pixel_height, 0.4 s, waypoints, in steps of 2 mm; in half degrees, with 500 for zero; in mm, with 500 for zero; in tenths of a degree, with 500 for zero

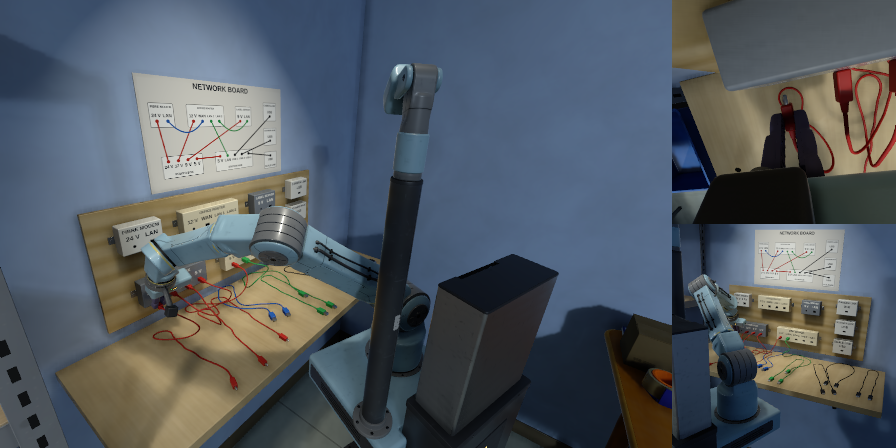R -457 526 698, -35 91 23, 57 1 82, 11. Base. Camera 1496, 2 36 93, 100 -6 0

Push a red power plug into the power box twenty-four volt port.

R158299487499500500489 B500500500
